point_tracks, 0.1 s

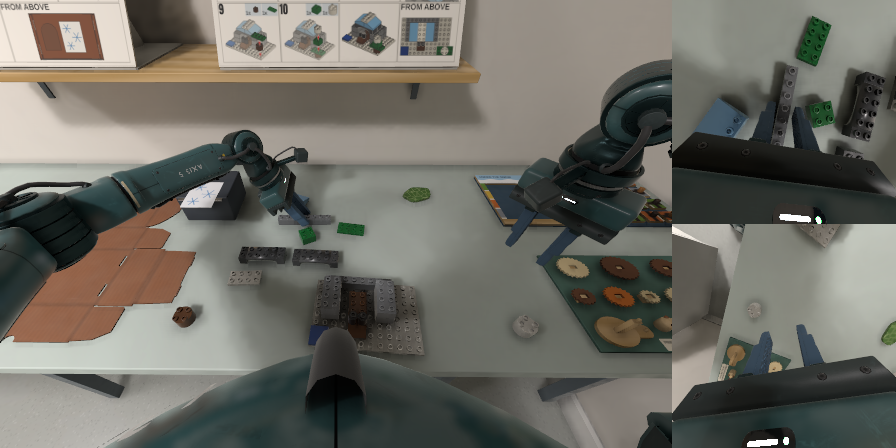R 290 34 389, 1 69 72, -63 -55 54, 35. L -77 -19 627, 49 61 62, 0 72 -70, 25. Base. Head 0 46. Camera 459, 0 -70 -72
0: (582.8, 181.0, 0.302)
1: (548.5, 257.4, 0.374)
2: (510.2, 235.2, 0.404)
10: (271.0, 179.9, 0.552)
11: (302.2, 221.8, 0.612)
12: (303.8, 208.9, 0.643)
base: (0.000, 0.000, 0.000)
head: (0.000, 0.799)

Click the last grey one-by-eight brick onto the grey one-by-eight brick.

0: (582.7, 180.9, 0.303)
1: (548.5, 257.3, 0.374)
2: (510.2, 235.1, 0.404)
10: (271.0, 180.0, 0.552)
11: (302.7, 218.2, 0.620)
12: (303.4, 212.4, 0.634)
